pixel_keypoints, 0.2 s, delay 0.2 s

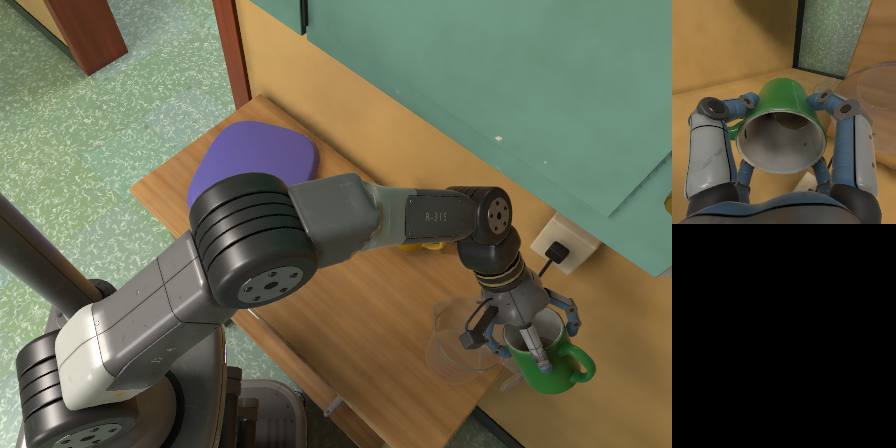R 267 157 690, 49 73 47, 2 -55 84, 70, tips 0 -41 123, 39 0 123, 0 42 123, -46 0 123. Camera 918, 2 -49 -87

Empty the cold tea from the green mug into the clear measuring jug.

R654578526702701511688645497t500535486i452501473m501451474r551501476
